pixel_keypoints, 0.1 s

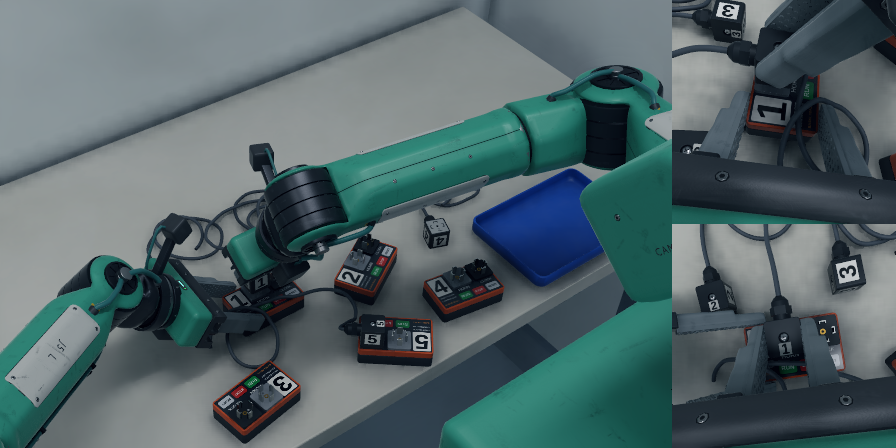R -98 54 1236, -32 34 89, 81 -39 44, 27. L -120 100 1243, 64 10 76, 59 57 -57, 54. Camera 959, 3 -73 -69

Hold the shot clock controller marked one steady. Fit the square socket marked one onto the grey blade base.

R445522504406579505431560502 L328617502417647504389600500
